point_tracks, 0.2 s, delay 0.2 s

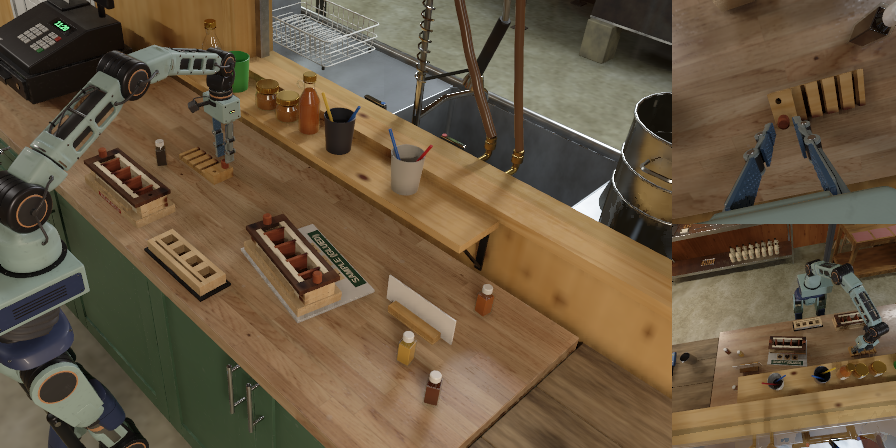R -322 -207 2061, -4 79 61, -69 -46 56, 33. Base. Camera 2103, 4 -79 -61
0: (221.3, 114.6, 1.988)
1: (229.1, 155.2, 2.046)
2: (218.1, 147.7, 2.075)
base: (0.000, 0.000, 0.000)

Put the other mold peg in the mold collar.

0: (221.7, 121.6, 2.001)
1: (229.5, 161.7, 2.059)
2: (218.6, 154.2, 2.089)
